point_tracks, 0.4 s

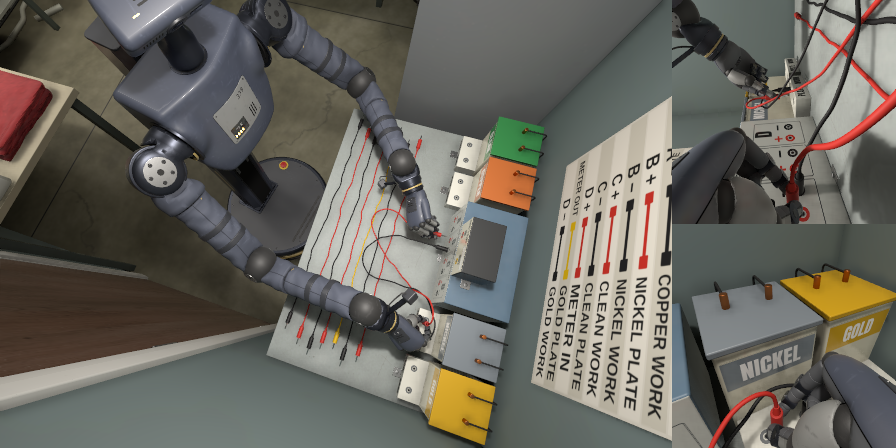R 233 264 838, 56 -5 83, 45 85 -26, 0, tips 15 37 124, 16 60 125, 7 45 63, -10 43 56, -22 41 51. L 283 24 913, 76 52 39, 36 -83 42, 1, tips 17 -36 124, 16 -58 126, 7 -46 62, -10 -43 56, -22 -42 51. Base. Camera 975, -5 -26 -97
0: (406.0, 338.8, 0.739)
1: (421.1, 319.4, 0.841)
2: (425.2, 326.6, 0.836)
3: (0.015, 0.037, 0.124)
4: (0.016, 0.060, 0.125)
5: (0.007, 0.045, 0.063)
6: (-0.010, 0.043, 0.056)
7: (-0.022, 0.041, 0.051)
10: (405.2, 209.0, 0.866)
11: (434.2, 228.3, 0.917)
12: (432.5, 234.5, 0.908)
13: (0.017, -0.036, 0.124)
14: (0.016, -0.058, 0.126)
15: (0.007, -0.046, 0.062)
16: (-0.010, -0.043, 0.056)
17: (-0.022, -0.042, 0.051)
base: (0.000, 0.000, 0.000)

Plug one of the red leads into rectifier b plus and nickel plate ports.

0: (409.9, 335.6, 0.748)
1: (424.5, 316.9, 0.850)
2: (428.5, 323.9, 0.845)
3: (0.016, 0.050, 0.120)
4: (0.017, 0.047, 0.121)
5: (0.007, 0.046, 0.063)
7: (-0.021, 0.041, 0.050)
10: (407.7, 211.6, 0.877)
11: (435.9, 231.2, 0.927)
12: (434.3, 237.0, 0.919)
13: (0.017, -0.048, 0.120)
14: (0.018, -0.045, 0.122)
16: (-0.010, -0.043, 0.055)
17: (-0.021, -0.042, 0.051)
